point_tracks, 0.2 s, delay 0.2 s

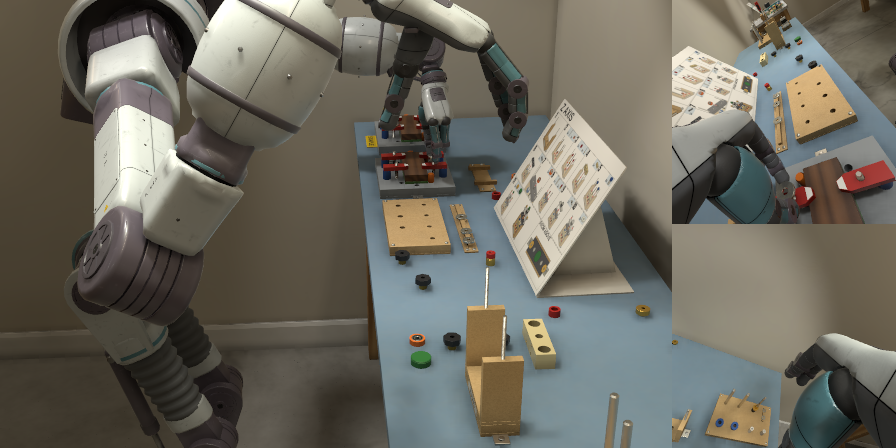R 131 -122 1063, 5 90 43, 97 6 -24, 119, tips 21 -14 152, 30 130 154, 6 130 155. L 242 -176 2266, 2 91 42, -23 -41 88, 9, tips 22 -37 153, 23 -78 155, 9 -55 79. Base. Camera 1696, -3 -91 -42
0: (449.0, 14.5, 1.012)
1: (389.3, 115.8, 1.080)
2: (509.1, 120.2, 1.047)
3: (0.021, -0.014, 0.152)
4: (0.030, 0.130, 0.154)
5: (0.006, 0.130, 0.155)
10: (433.8, 105.3, 2.215)
11: (430.9, 150.0, 2.279)
12: (434.7, 153.9, 2.253)
13: (0.022, -0.037, 0.153)
14: (0.023, -0.078, 0.155)
15: (0.009, -0.055, 0.079)
base: (0.000, 0.000, 0.000)

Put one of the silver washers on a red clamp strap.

0: (449.2, 14.8, 1.012)
1: (389.5, 116.0, 1.080)
2: (509.2, 120.5, 1.047)
10: (434.2, 106.5, 2.217)
11: (431.7, 151.7, 2.277)
12: (434.4, 154.5, 2.259)
13: (0.022, -0.043, 0.151)
14: (0.024, -0.072, 0.153)
